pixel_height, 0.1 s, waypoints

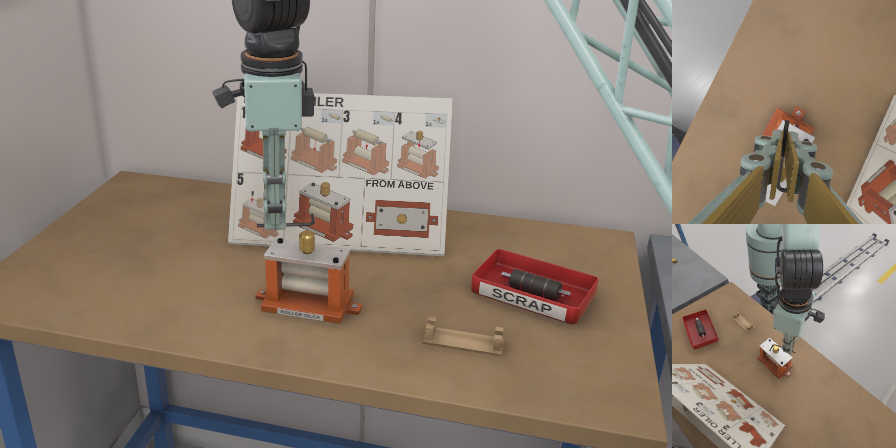R -96 548 1088, -2 100 1, -10 -1 99, 5. Camera 721, 0 46 89, 100 0 0

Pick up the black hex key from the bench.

R287214173499504498499
